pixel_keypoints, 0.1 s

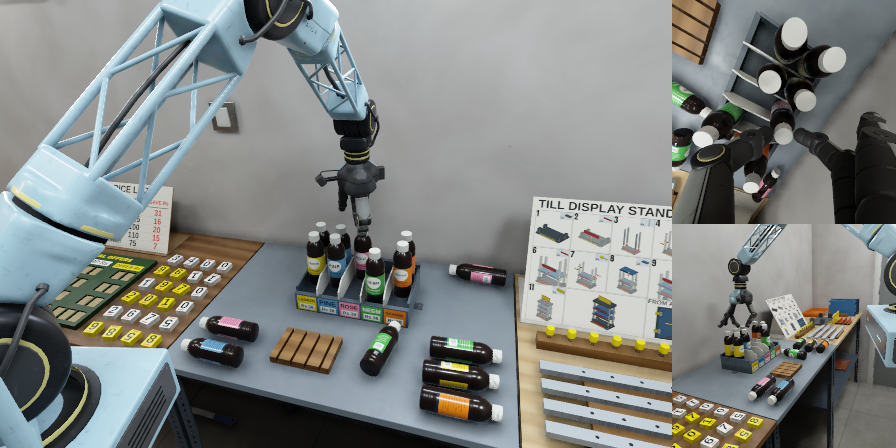R 61 0 1102, 7 86 51, -14 -50 86, 26, tips 0 -26 175, 30 106 172, 0 23 178, -30 95 175. Base. Camera 717, -6 -88 -47

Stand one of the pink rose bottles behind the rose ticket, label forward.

R503429479508501479506485485t500495500i500505497m500503500r500505498 B500500500
